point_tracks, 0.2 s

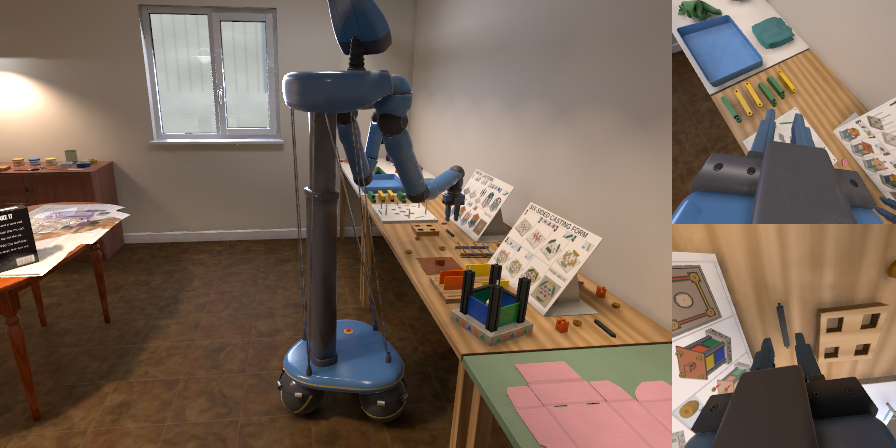R 564 -27 2137, -1 95 31, -99 3 -14, 32. L 321 -450 2415, 46 43 78, 80 19 -57, 26. Base. Camera 1523, 1 -95 -31
0: (453.1, 193.5, 2.099)
1: (455.7, 217.3, 2.140)
2: (445.6, 217.6, 2.133)
10: (385.3, 128.4, 2.322)
11: (396.9, 141.8, 2.402)
12: (389.7, 141.1, 2.429)
base: (0.000, 0.000, 0.000)

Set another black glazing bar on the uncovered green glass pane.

0: (452.1, 197.3, 2.115)
1: (454.9, 220.7, 2.156)
2: (444.9, 221.1, 2.149)
10: (385.3, 128.4, 2.321)
11: (396.9, 141.8, 2.402)
12: (389.7, 141.0, 2.428)
